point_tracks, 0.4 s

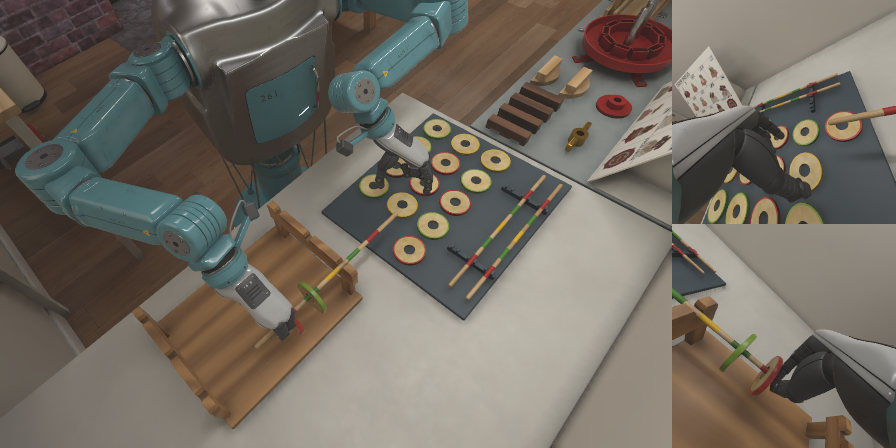R -91 161 669, 7 55 83, 71 56 -43, 0, tips 16 37 124, 16 56 125, 6 44 67. L 136 -76 826, 3 62 79, -98 -14 15, 52, tips 15 -1 125, 15 -93 126, 6 -43 75. Base. Camera 742, -7 -56 -83
0: (262.9, 291.7, 0.569)
1: (274.9, 318.2, 0.673)
2: (282.9, 326.3, 0.664)
3: (0.016, 0.037, 0.124)
4: (0.016, 0.056, 0.125)
5: (0.006, 0.044, 0.067)
10: (409.3, 138.4, 0.732)
11: (385.0, 182.8, 0.832)
12: (420.9, 187.3, 0.821)
13: (0.015, -0.001, 0.125)
14: (0.015, -0.093, 0.126)
15: (0.006, -0.043, 0.075)
base: (0.000, 0.000, 0.000)

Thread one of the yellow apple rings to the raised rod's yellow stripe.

0: (216.2, 332.5, 0.541)
1: (236.3, 353.7, 0.645)
2: (244.1, 362.6, 0.636)
3: (0.016, 0.042, 0.123)
4: (0.017, 0.051, 0.124)
10: (407.9, 154.6, 0.767)
11: (386.6, 193.1, 0.871)
12: (421.3, 195.5, 0.861)
13: (0.015, -0.001, 0.124)
